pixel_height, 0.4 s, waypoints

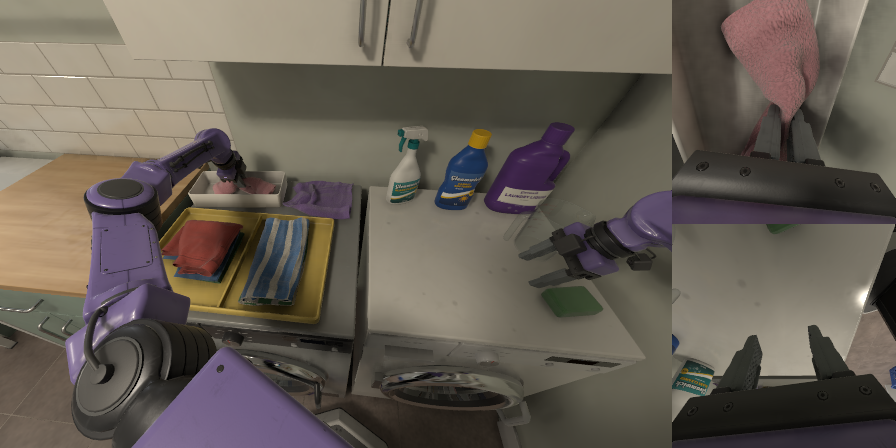R 443 460 303, -36 92 17, -11 14 -98, 56. L -343 527 720, 3 92 39, 8 -39 92, 14. Base. Head 32 46. Camera 572, 0 72 69, 100 0 0

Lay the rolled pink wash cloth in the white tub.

R532268112500501500500 L242183035500496500498 B500500500
